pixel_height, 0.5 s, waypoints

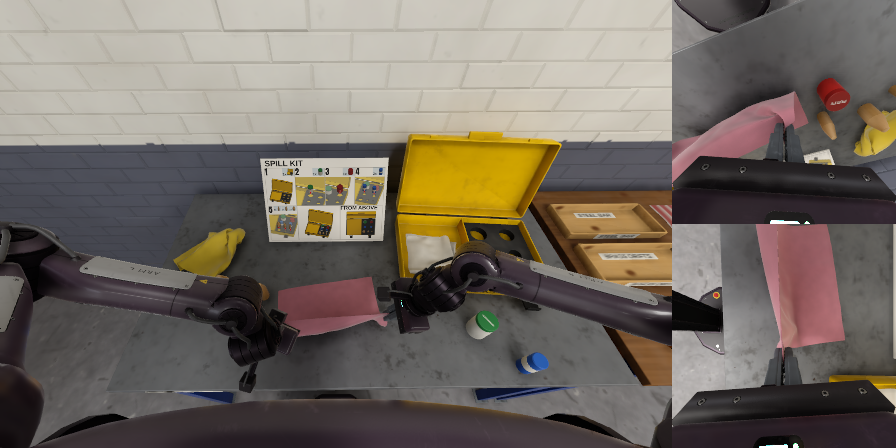R 131 649 222, -31 95 9, -7 -11 99, 2. L -137 659 198, 0 92 38, -92 -14 35, 3. Base. Head 0 52. Camera 798, 0 78 62, 100 0 0

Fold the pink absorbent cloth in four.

R388311150473487525498 L279332128496500501502 B500500500
